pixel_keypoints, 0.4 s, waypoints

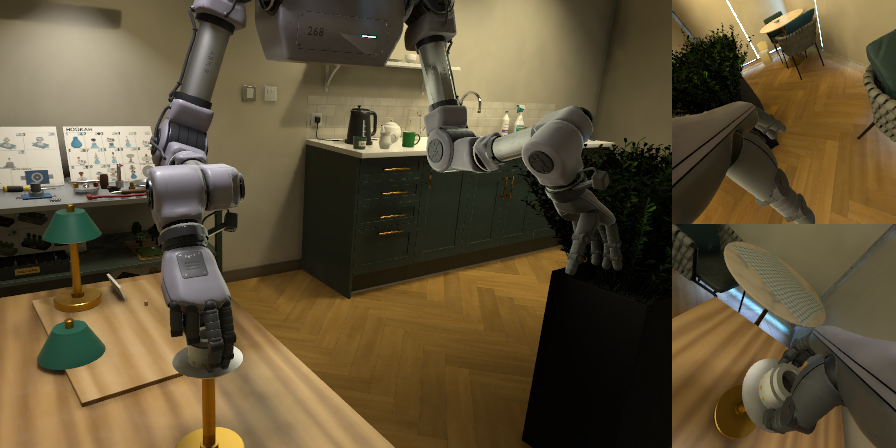R -173 169 700, -7 96 27, 52 26 -81, 57, tips 15 10 124, 24 82 125, 5 83 125, -11 40 66, -27 38 59. L 446 71 896, -1 100 9, -86 4 -51, 96, tips 15 12 123, 26 -105 124, 5 -106 125, -16 -106 122, -40 -102 103. Base. Camera 1303, 5 -96 -27

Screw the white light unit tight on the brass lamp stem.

R372559501347674468399688536t500500500i500500500m500500500r500500500l500500499 L757457500733564500773556500 B500500500
